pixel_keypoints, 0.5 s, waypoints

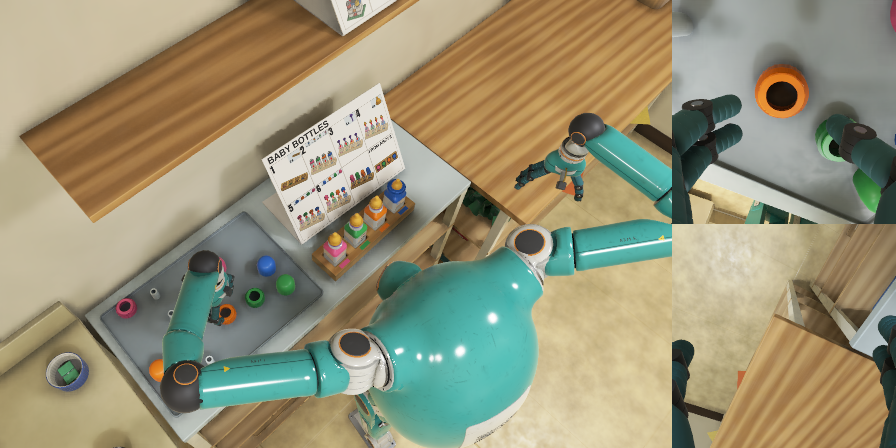R 536 -88 1407, -1 49 87, -95 -27 13, 126, tips 0 -75 146, 12 74 147, -12 74 147. L -294 210 1454, 0 49 87, 32 -82 47, 60, tips 0 39 145, 12 -38 146, -12 -38 146. Base. Camera 1453, 2 -49 -87

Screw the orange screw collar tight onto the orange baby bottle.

R728405500 L382605536396609534383653533t500500500i500500500m500500500 B500500500
